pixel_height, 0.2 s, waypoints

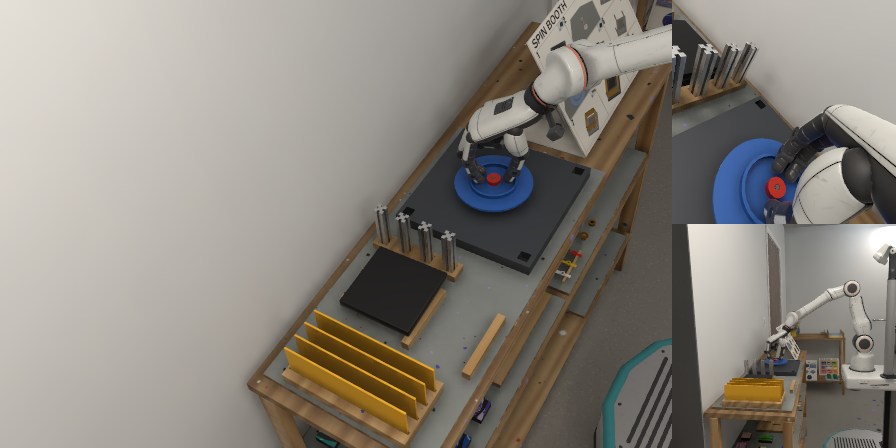R 167 1072 1060, 0 100 -1, -95 1 30, 34, tips 21 39 177, 34 94 178, 9 94 178, -14 57 94, -30 55 85. Base. Camera 1159, -11 74 67, 99 15 0

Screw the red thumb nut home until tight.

R494178076500516499499t503502500i500502501m500501501r500500500l501500500 B500500500
